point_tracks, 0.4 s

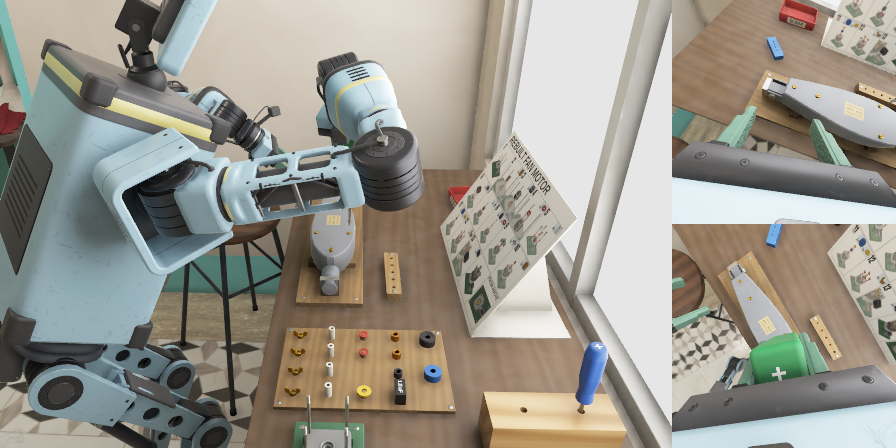R 33 -138 1199, 12 67 73, 93 17 -31, 42. L -106 -137 1427, 73 54 43, 14 49 -86, 75. Base. Camera 716, 0 -87 -49
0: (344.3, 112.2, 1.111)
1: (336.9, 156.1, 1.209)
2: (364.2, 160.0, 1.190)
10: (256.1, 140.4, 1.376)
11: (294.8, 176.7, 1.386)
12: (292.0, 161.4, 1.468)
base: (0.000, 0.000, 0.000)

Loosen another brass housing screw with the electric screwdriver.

0: (344.0, 120.3, 1.121)
1: (338.7, 163.6, 1.216)
2: (361.5, 167.0, 1.200)
10: (256.1, 140.4, 1.376)
11: (294.7, 176.8, 1.386)
12: (291.9, 161.4, 1.468)
